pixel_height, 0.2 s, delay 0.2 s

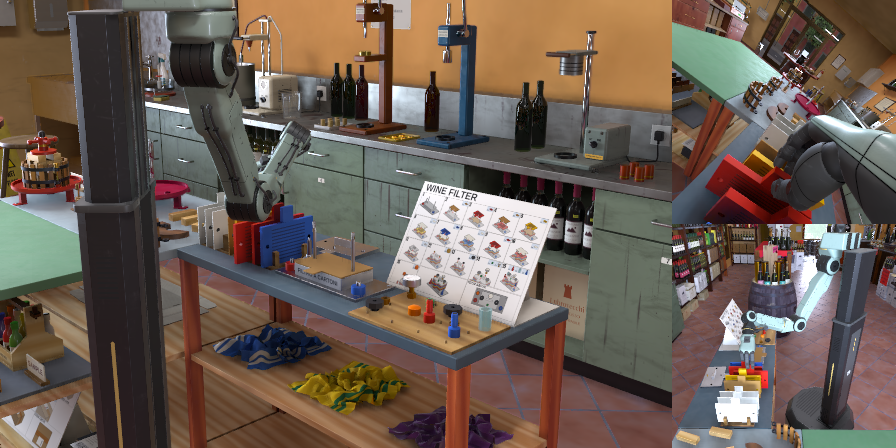R -229 597 2389, -8 99 9, -67 -12 73, 16, tips 19 38 149, 31 73 151, 8 74 149, -13 51 67. Base. Camera 763, 0 27 96, 100 1 0

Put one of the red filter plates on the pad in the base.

R258204162500500500501t501500500i500501499m500501500r500498510 B500500500
